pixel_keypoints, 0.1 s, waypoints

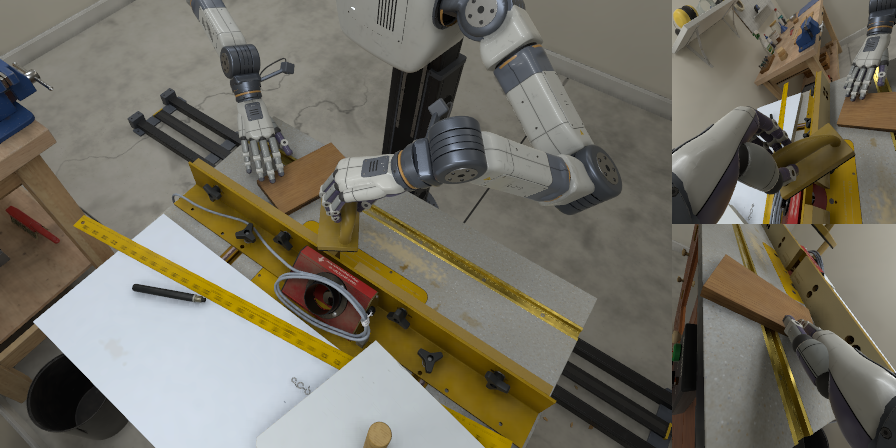R -159 -158 1136, 4 69 72, 29 68 -67, 30, tips 56 104 74, 27 144 97, 4 154 102, -18 144 97, -40 121 88. L 21 -35 794, -21 51 84, 97 24 9, 21, tips 15 -28 124, 21 -64 126, 4 -64 125, -12 -62 122, -28 -60 109. Base. Camera 846, 1 -55 -83

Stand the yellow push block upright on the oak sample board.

R425337503431394500434407510i500500500m501489511r500501500l499502497 L507348554500419549485409555t501478493i499514496m500504498r501504499l500499500 B500500500
